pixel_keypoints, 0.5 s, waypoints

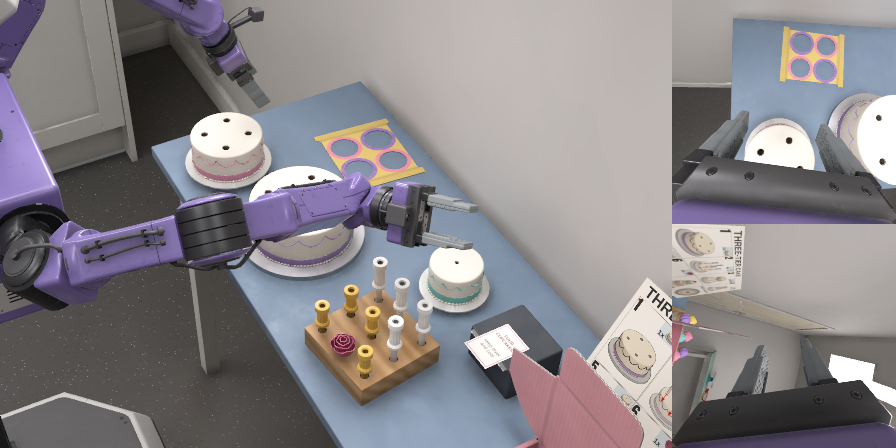R 194 4 1607, 79 20 -58, 13 -98 -16, 45. L -165 -282 2168, 44 54 72, 31 66 -69, 94. Base. Camera 1474, 1 -72 -69

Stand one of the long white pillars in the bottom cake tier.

R548427517588513582607503554 L388234500
